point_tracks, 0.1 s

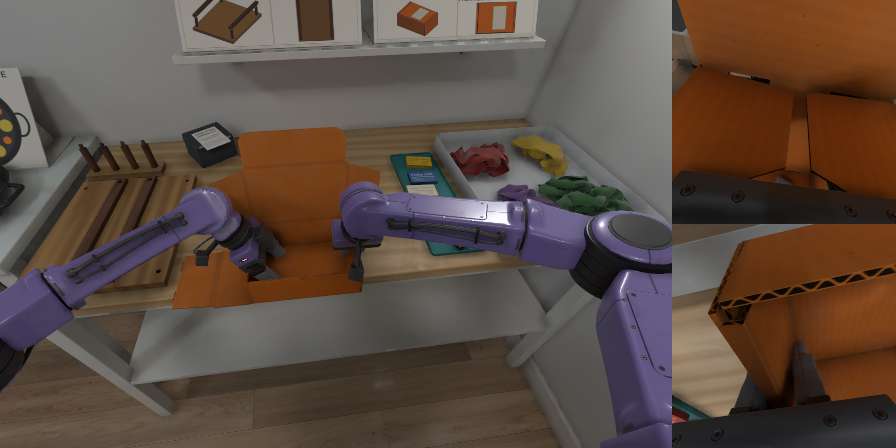R 34 56 716, -6 37 93, -99 7 -10, 21. L -126 94 694, 48 57 67, -13 -71 69, 76. Base. Head -7 46. Camera 1403, 0 -70 -72
0: (357.0, 228.6, 0.605)
1: (359.2, 247.0, 0.718)
2: (341.0, 248.4, 0.714)
10: (240.0, 236.4, 0.614)
11: (277.4, 249.2, 0.728)
12: (277.4, 284.6, 0.661)
base: (0.000, 0.000, 0.000)
head: (-0.122, 0.798)

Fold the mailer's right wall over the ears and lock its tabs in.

0: (355.3, 229.4, 0.608)
1: (357.7, 247.8, 0.721)
2: (340.9, 249.2, 0.717)
10: (239.3, 237.6, 0.617)
11: (277.1, 250.1, 0.730)
12: (277.0, 285.4, 0.664)
head: (-0.124, 0.798)
